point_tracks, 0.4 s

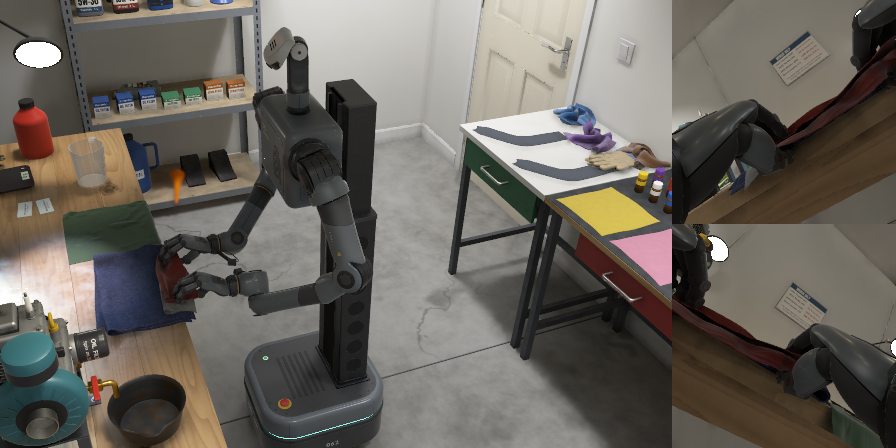R -519 121 2233, -77 63 -2, -48 -61 -63, 2, tips 18 44 119, 25 61 124, 6 64 124, -14 62 120. L -452 213 2105, -82 57 8, 48 60 63, 13, tips 17 -37 123, 25 -65 125, 6 -67 125, -14 -63 121. Base. Camera 1366, 2 -83 -56
0: (198.2, 237.4, 2.235)
1: (170.4, 263.9, 2.240)
2: (165.9, 259.8, 2.226)
3: (0.018, 0.044, 0.119)
4: (0.025, 0.061, 0.124)
5: (0.006, 0.064, 0.124)
6: (-0.014, 0.062, 0.120)
10: (213.7, 272.7, 2.095)
11: (184.2, 298.7, 2.116)
12: (177.3, 292.7, 2.095)
13: (0.017, -0.037, 0.123)
14: (0.025, -0.065, 0.125)
15: (0.006, -0.067, 0.125)
16: (-0.014, -0.063, 0.121)
base: (0.000, 0.000, 0.000)

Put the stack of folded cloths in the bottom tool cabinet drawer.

0: (196.8, 236.1, 2.232)
1: (172.4, 265.3, 2.246)
2: (163.2, 257.7, 2.219)
3: (0.017, 0.025, 0.124)
4: (0.026, 0.067, 0.125)
5: (0.006, 0.067, 0.125)
6: (-0.014, 0.067, 0.121)
10: (212.2, 271.2, 2.089)
11: (185.7, 299.3, 2.117)
12: (175.5, 291.5, 2.089)
13: (0.017, -0.026, 0.124)
14: (0.025, -0.067, 0.124)
15: (0.006, -0.066, 0.125)
16: (-0.014, -0.068, 0.121)
